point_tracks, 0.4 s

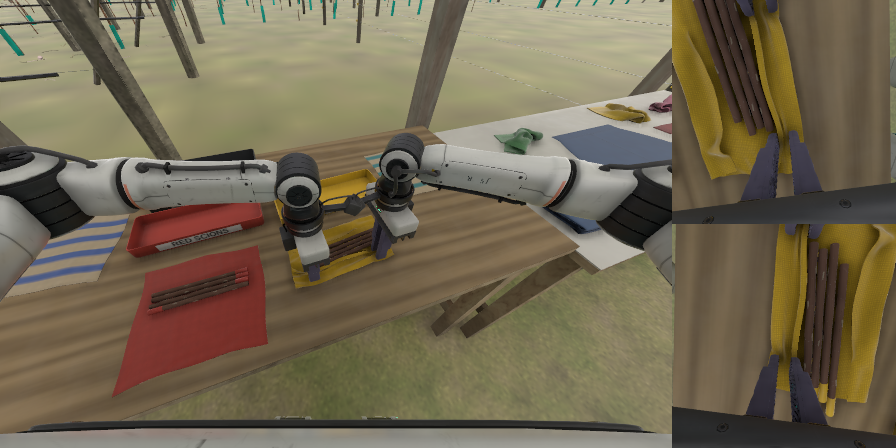R 106 65 553, 0 66 75, -33 -71 62, 15. L -53 109 513, 0 66 75, 33 71 -62, 15. Base. Head 0 49. Camera 474, 0 -66 -75
0: (386.1, 216.0, 0.463)
1: (381.0, 254.9, 0.542)
2: (374.5, 243.7, 0.564)
10: (306.7, 238.7, 0.423)
11: (313.9, 277.1, 0.503)
12: (309.8, 264.2, 0.524)
base: (0.000, 0.000, 0.000)
head: (0.000, 0.851)

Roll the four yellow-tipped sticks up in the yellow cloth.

0: (386.1, 216.1, 0.463)
1: (380.6, 254.1, 0.544)
2: (375.0, 244.5, 0.563)
10: (306.7, 239.1, 0.424)
11: (313.7, 276.6, 0.504)
12: (310.0, 265.2, 0.524)
head: (0.002, 0.851)
